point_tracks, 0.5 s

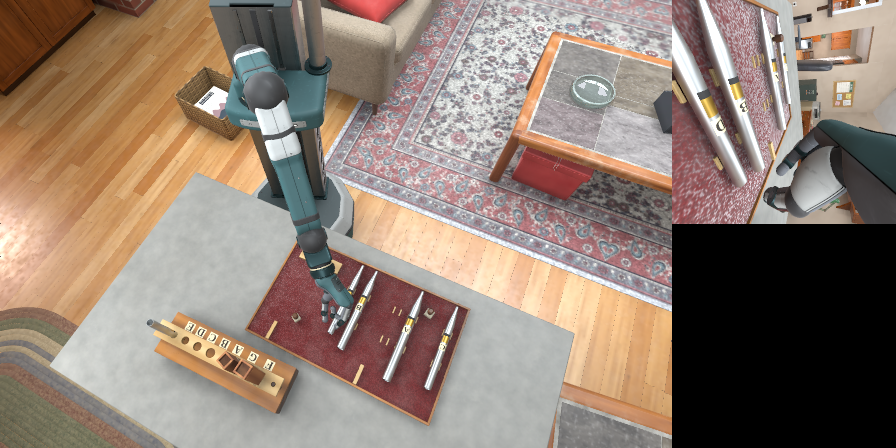R -11 259 1077, -26 88 40, 85 41 -33, 9, tips 15 29 125, 15 64 125, 6 43 74. Base. Camera 1154, -5 -45 -89
0: (342.9, 283.4, 1.029)
1: (326.1, 317.6, 1.082)
2: (335.3, 322.9, 1.072)
3: (0.015, 0.029, 0.125)
4: (0.015, 0.064, 0.125)
5: (0.006, 0.043, 0.074)
base: (0.000, 0.000, 0.000)

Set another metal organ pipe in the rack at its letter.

0: (343.7, 288.0, 1.069)
1: (327.0, 320.7, 1.122)
2: (337.0, 326.4, 1.111)
3: (0.015, 0.027, 0.125)
4: (0.015, 0.067, 0.125)
